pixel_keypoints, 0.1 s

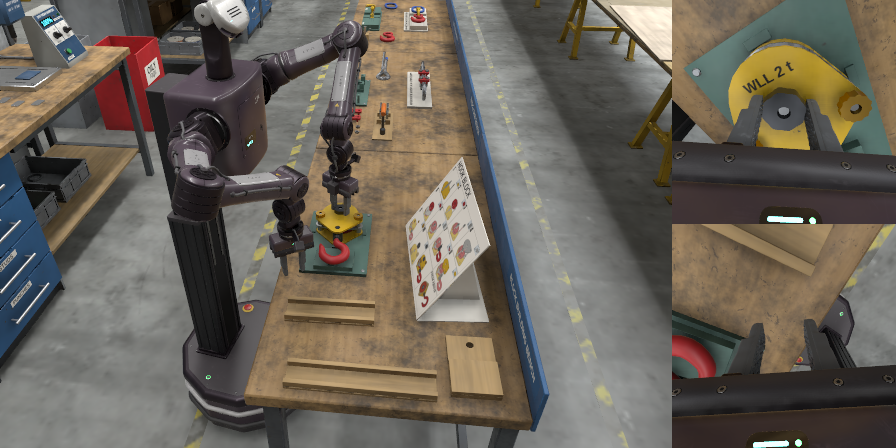R -117 123 1474, 1 80 60, -92 25 -31, 38. L 14 -50 1698, 1 80 60, 76 38 -52, 41. Base. Camera 1920, -1 -80 -60

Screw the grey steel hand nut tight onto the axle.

R454514500 L503428500512482499495469502 B500500500
